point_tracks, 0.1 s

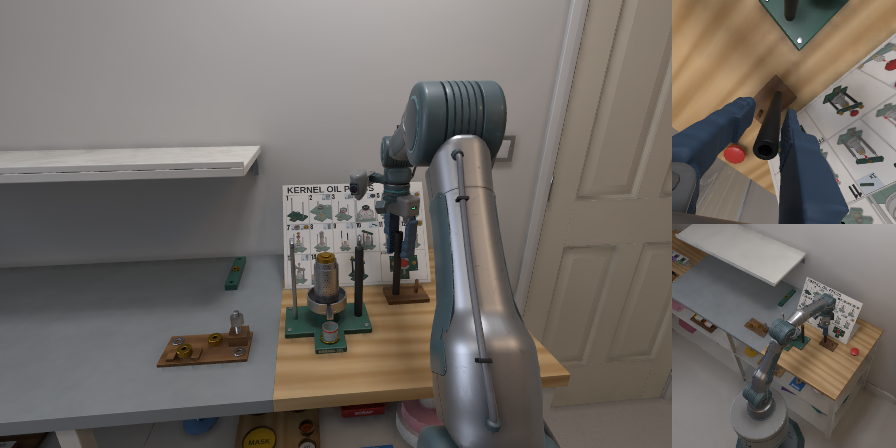R 150 63 908, 1 94 35, -58 -27 77, 36. Base. Camera 515, -1 -94 -35
0: (394.9, 203.1, 0.867)
1: (400.8, 251.1, 0.886)
2: (385.4, 243.9, 0.930)
base: (0.000, 0.000, 0.000)

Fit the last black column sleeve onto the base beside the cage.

0: (395.1, 207.1, 0.869)
1: (401.0, 254.9, 0.888)
2: (385.5, 247.5, 0.932)
